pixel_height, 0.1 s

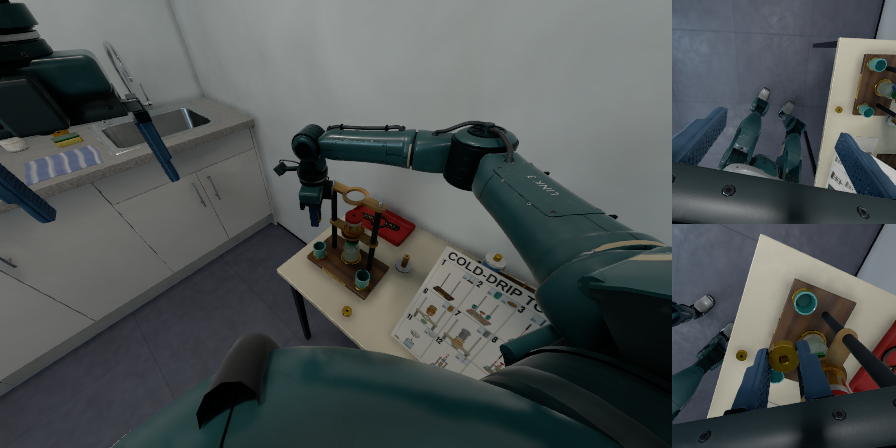R -54 416 441, -1 100 0, 11 0 99, 27. L -258 152 212, 0 100 0, 79 0 61, 110. Base. Head -18 45. Camera 666, 0 71 71, 100 0 0

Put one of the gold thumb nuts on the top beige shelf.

R316214259500481500473 L111187514 B500500500 E500500
